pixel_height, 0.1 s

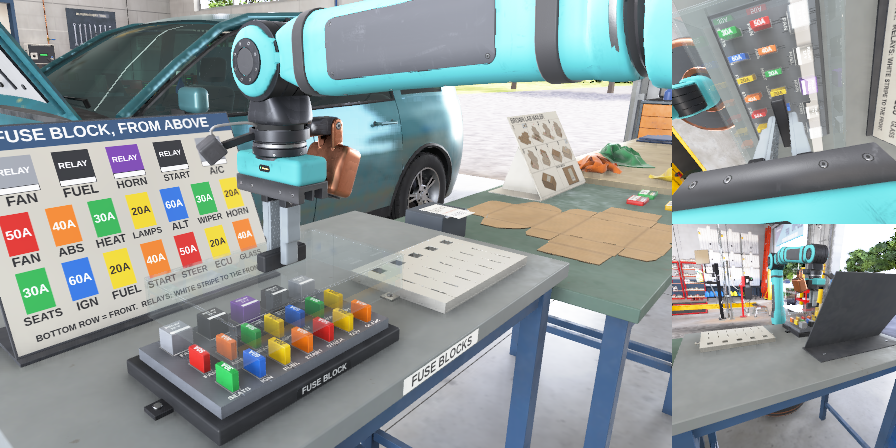R -64 217 616, 0 100 0, -73 0 68, 15. Camera 354, 0 28 96, 100 -1 0

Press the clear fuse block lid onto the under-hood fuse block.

R269268119499500500485
